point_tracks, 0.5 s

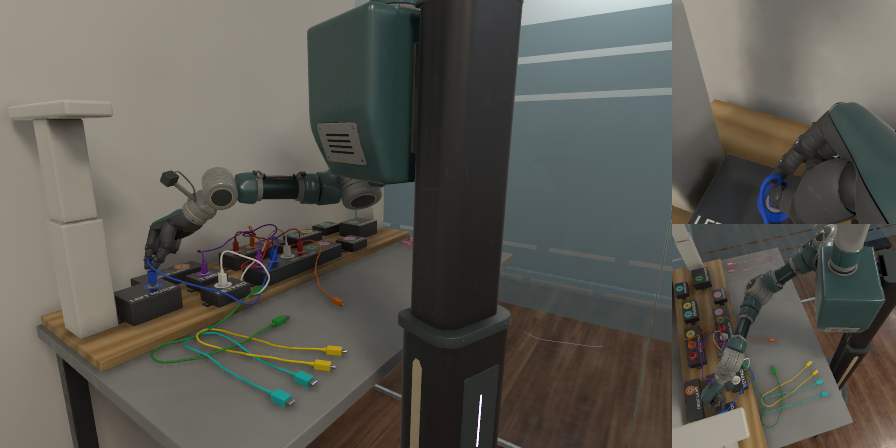R -397 86 876, -32 93 -20, -78 -14 61, 0, tips 11 38 124, 17 52 125, 6 44 67, -9 40 60, -21 41 54. Base. Camera 402, -1 -97 -23
0: (171.9, 211.4, 0.900)
1: (152.2, 264.0, 0.870)
2: (147.5, 262.1, 0.882)
3: (0.011, 0.038, 0.124)
4: (0.017, 0.052, 0.125)
5: (0.006, 0.044, 0.067)
6: (-0.009, 0.040, 0.060)
7: (-0.021, 0.041, 0.054)
base: (0.000, 0.000, 0.000)

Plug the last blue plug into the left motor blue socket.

0: (173.2, 213.0, 0.903)
1: (153.8, 265.4, 0.873)
2: (148.9, 263.5, 0.886)
3: (0.017, 0.057, 0.117)
4: (0.020, 0.034, 0.117)
5: (0.006, 0.045, 0.063)
6: (-0.010, 0.042, 0.057)
7: (-0.021, 0.042, 0.051)
